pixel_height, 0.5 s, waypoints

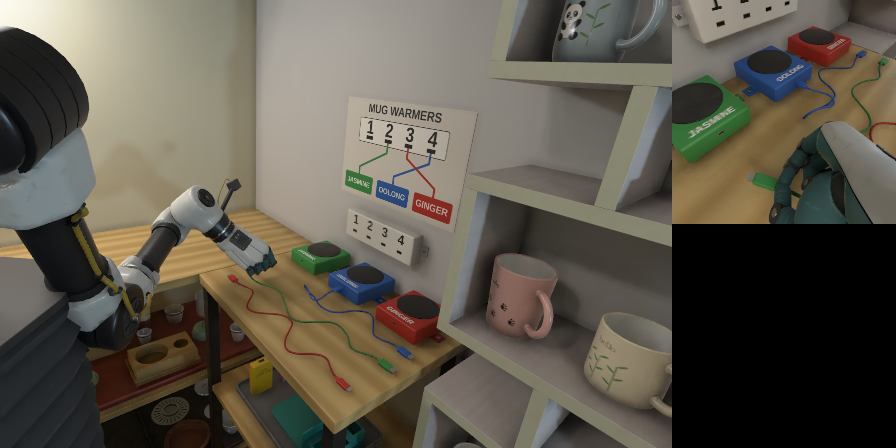R -147 435 835, 15 83 53, 90 11 -42, 0, tips 18 39 107, 19 51 108, 7 46 62, -10 43 56, -22 42 51. Base. Camera 472, 3 35 94, 100 -8 0

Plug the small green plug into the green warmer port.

R263271019501541505501t501509495i502490493r500500500l500500500
